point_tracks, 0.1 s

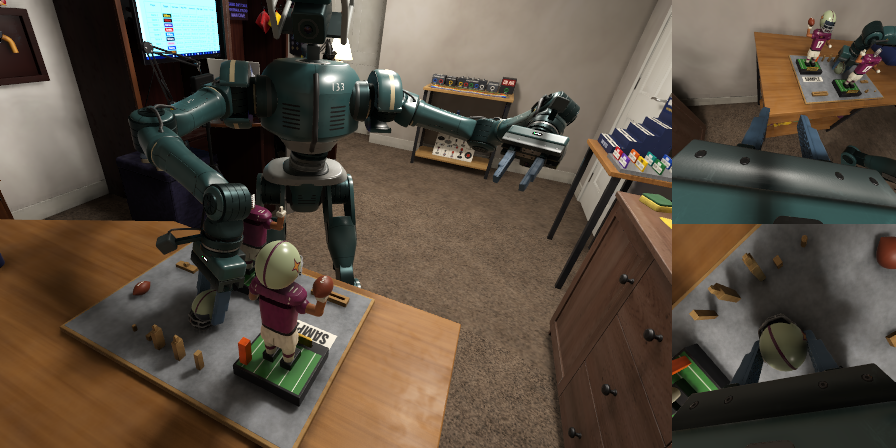R -232 153 627, -26 90 34, -67 -42 61, 55. L 344 -87 670, -62 74 -27, -72 -39 57, 40. Base. Camera 1306, 7 -86 -51
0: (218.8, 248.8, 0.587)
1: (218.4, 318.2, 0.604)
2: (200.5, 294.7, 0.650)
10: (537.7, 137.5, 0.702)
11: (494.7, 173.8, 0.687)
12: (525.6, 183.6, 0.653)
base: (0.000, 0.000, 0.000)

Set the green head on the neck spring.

0: (218.2, 244.4, 0.582)
1: (216.8, 312.8, 0.603)
2: (200.8, 292.6, 0.643)
